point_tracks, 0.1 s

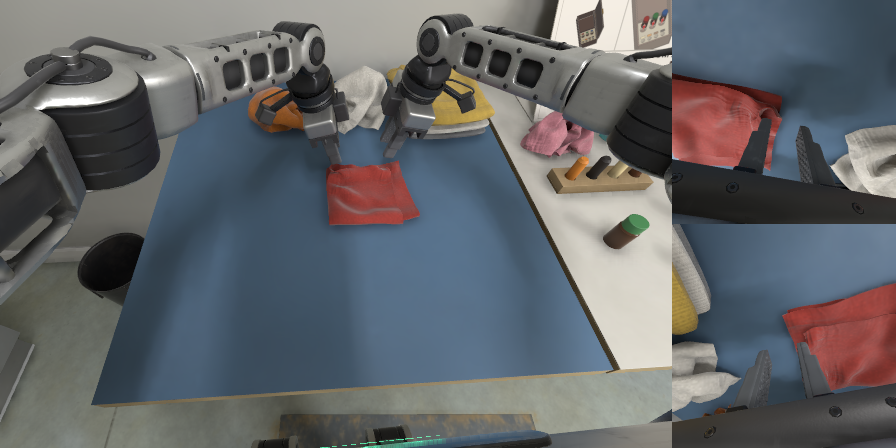R 101 -155 636, -25 50 83, 7 86 -50, 29. L -3 -141 626, 23 47 85, -7 -86 50, 29. Base. Head -5 55. Camera 544, 0 -57 -82
0: (415.6, 91.4, 0.536)
1: (385.6, 133.8, 0.648)
2: (389.4, 152.7, 0.623)
10: (315.2, 99.0, 0.525)
11: (332.3, 139.7, 0.639)
12: (334.1, 158.8, 0.614)
base: (0.000, 0.000, 0.000)
head: (-0.088, 0.959)

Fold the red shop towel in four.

0: (421.3, 81.6, 0.514)
1: (389.2, 124.5, 0.627)
2: (393.0, 144.6, 0.605)
10: (307.6, 88.7, 0.501)
11: (326.8, 129.9, 0.617)
12: (328.4, 150.3, 0.595)
